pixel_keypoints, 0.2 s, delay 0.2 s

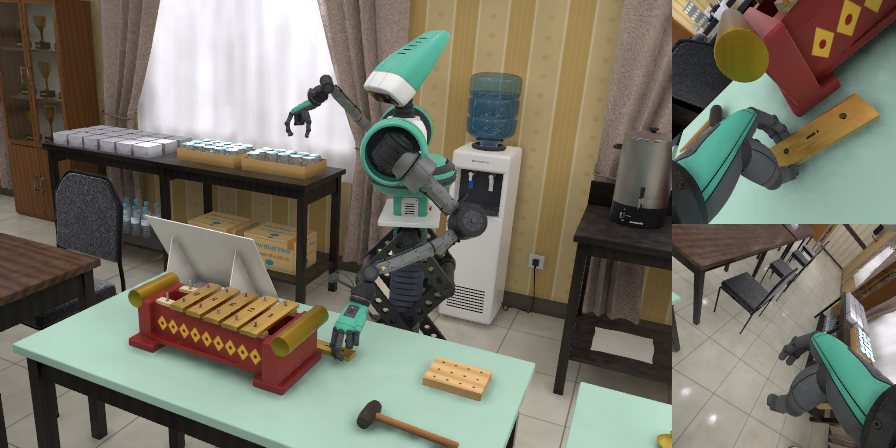R -146 -352 2404, -5 95 30, -93 -15 35, 54, tips 15 12 125, 24 81 125, 7 81 126, -10 40 66, -21 39 59. L 20 351 1704, -4 95 31, 48 -25 84, 37, tips 15 -21 124, 24 -72 126, 6 -73 125, -9 -40 59, -21 -40 53. Base. Camera 867, 4 -95 -30

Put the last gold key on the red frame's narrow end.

R463317500469365501454362499t500500500i500500500m500501500r500500499l500500500 L512624512514677509506687516t504463486i498521495m499519494r499499498l500499498
